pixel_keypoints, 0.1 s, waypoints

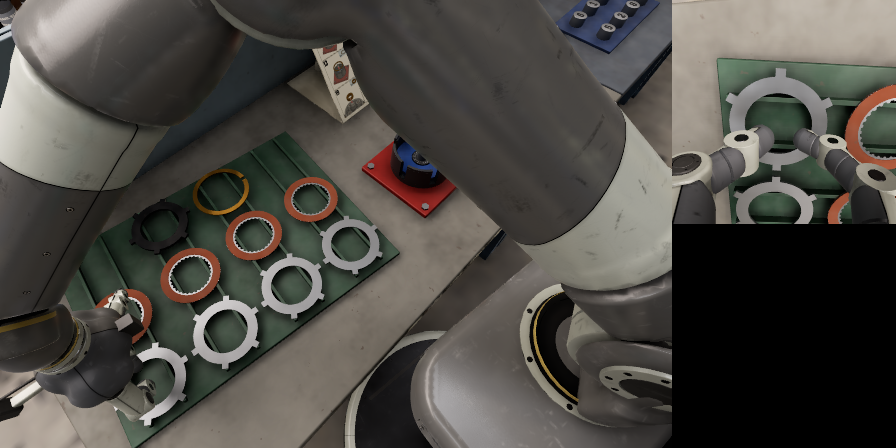R -289 220 584, 2 50 87, -61 -68 41, 16, tips 0 -21 176, 30 125 157, 0 19 178, -30 125 157. Base. Camera 670, -2 -50 -86

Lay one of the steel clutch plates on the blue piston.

R268704535316746528304712530t500500500i500500500m500501500r500500500 B501500500
